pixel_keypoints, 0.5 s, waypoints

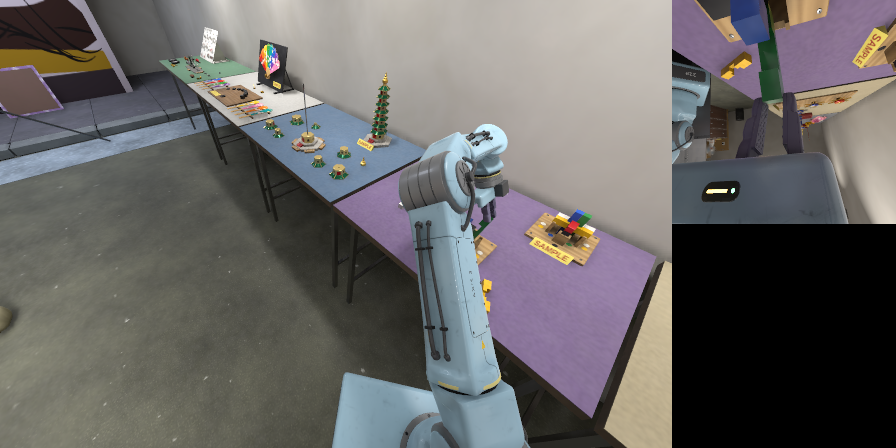R 435 -28 679, 32 89 33, 78 -44 44, 18. Camera 618, 0 -71 -71

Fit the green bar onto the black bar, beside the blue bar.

R632435568642493549645489537
